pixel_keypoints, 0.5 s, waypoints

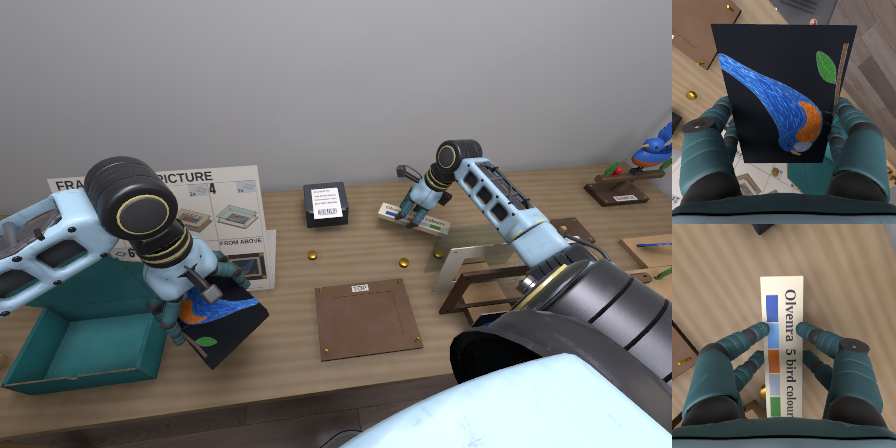R 189 -27 787, -29 51 81, 43 -69 59, 26, tips 19 -22 129, 19 20 129, -19 27 131, -19 -28 131. L -204 121 465, 1 67 74, -65 57 -50, 103, tips 19 59 132, 19 -60 132, -19 -60 132, -19 59 133. Base. Head -34 49. Camera 658, 0 -66 -75

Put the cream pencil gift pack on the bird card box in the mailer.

R551453402530513399529499394t500506498i500489496m500482495r500520494 L338547500339652508399580492t500489503i500519504m500519504r500478504 B500499500
